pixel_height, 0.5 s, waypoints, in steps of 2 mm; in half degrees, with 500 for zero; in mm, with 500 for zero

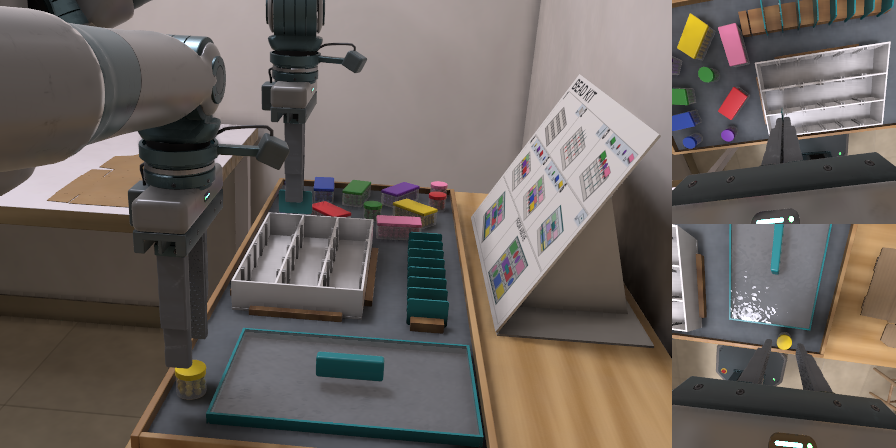R -134 370 645, 0 100 0, -10 0 -99, 45. L -48 340 1031, 1 100 1, -9 1 -100, 1. Camera 1228, 1 35 94, 100 -4 0

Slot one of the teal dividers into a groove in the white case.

R186339429 L281196440500500501499
